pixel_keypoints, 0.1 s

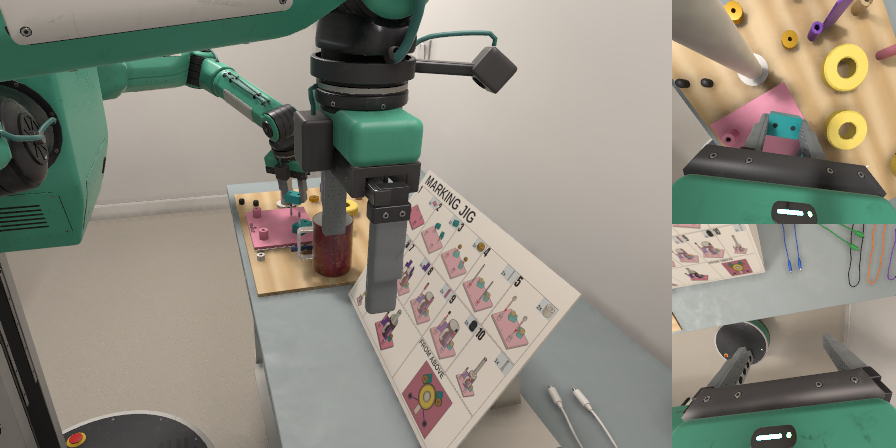R 15 23 392, -2 90 44, 27 43 -86, 110. L -107 -74 1263, 9 76 64, 91 20 -36, 43. Base. Camera 579, 2 -90 -44

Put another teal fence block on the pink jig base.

R524318501495491500546610501 L451404503468465505449460502 B500500500
